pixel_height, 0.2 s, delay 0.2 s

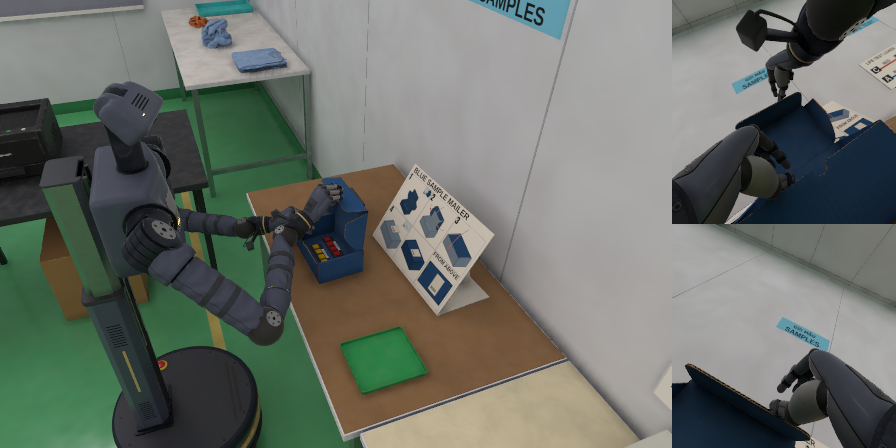R 11 855 1271, 77 23 59, 18 -97 13, 5, tips 17 30 126, 16 57 126, 7 43 74, -10 40 66, -21 39 59. L -88 1030 1315, 89 45 0, -45 89 0, 0, tips 15 -37 125, 16 -57 126, 6 -44 75, -10 -40 66, -21 -39 60. Base. Camera 1131, 0 61 79, 100 0 0

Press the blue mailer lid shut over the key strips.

R345201237498503503513t500488500i499504500m500500500r500500500l500500500 L309229097500500500505t500507501i500500500m500500499r500500500l500500500 B500500500
